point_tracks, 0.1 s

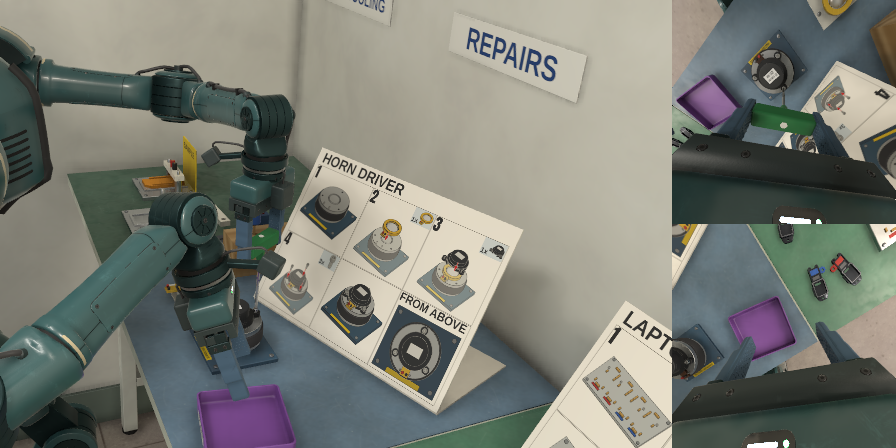R -120 179 923, 25 88 39, 10 38 -92, 85. L -119 33 1154, -9 90 42, 47 -33 82, 75. Base. Camera 707, 9 -90 -42
0: (207.6, 284.4, 0.876)
1: (239.5, 343.9, 0.972)
2: (237.4, 391.0, 0.875)
10: (262.9, 172.8, 1.103)
11: (275.2, 233.9, 1.193)
12: (241.3, 255.7, 1.115)
base: (0.000, 0.000, 0.000)

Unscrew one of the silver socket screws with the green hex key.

0: (207.6, 284.5, 0.876)
1: (239.6, 344.0, 0.972)
2: (237.5, 391.1, 0.875)
10: (262.8, 172.9, 1.103)
11: (282.3, 239.7, 1.176)
12: (234.2, 249.8, 1.129)
